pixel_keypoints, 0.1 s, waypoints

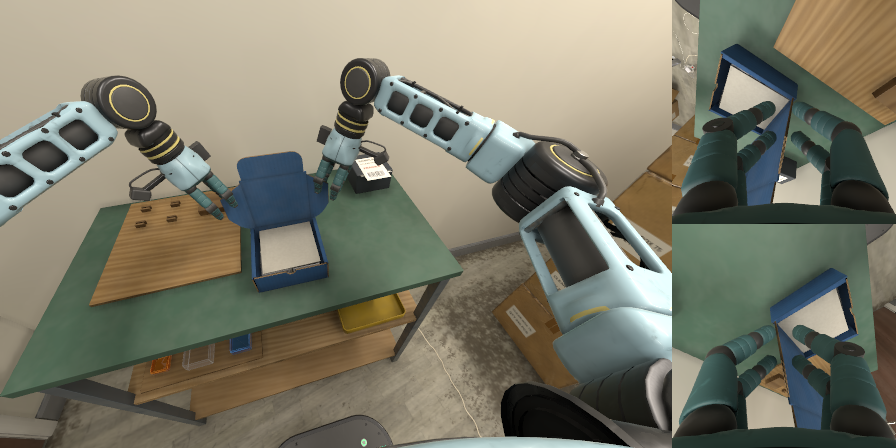R -16 -82 553, -30 69 66, -28 59 -75, 16, tips 19 -16 131, 19 16 131, -19 17 131, -19 -16 131. L -239 -39 513, 29 58 76, -72 -40 57, 16, tips 18 16 132, 19 -16 131, -19 -16 132, -19 16 131. Base. Head -15 47. Camera 521, 0 -68 -73

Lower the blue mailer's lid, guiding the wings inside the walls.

R510368507494438499491448508t500500500i500500500m500500500r500500500 L339401504381466498387474503t500499499i500500500m500500500r500500500 B500500500 E500500
